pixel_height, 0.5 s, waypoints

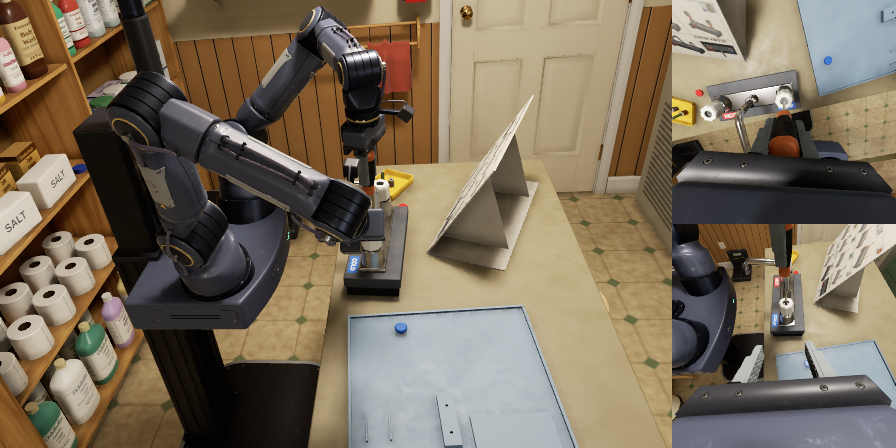R -20 587 812, 7 71 70, 100 0 -9, 58. L 10 573 1000, 0 100 0, -42 0 -91, 29. Base. Camera 867, -6 57 82, 100 10 0

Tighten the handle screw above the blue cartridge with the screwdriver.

R356234280 L366172300500403500471 B500500500
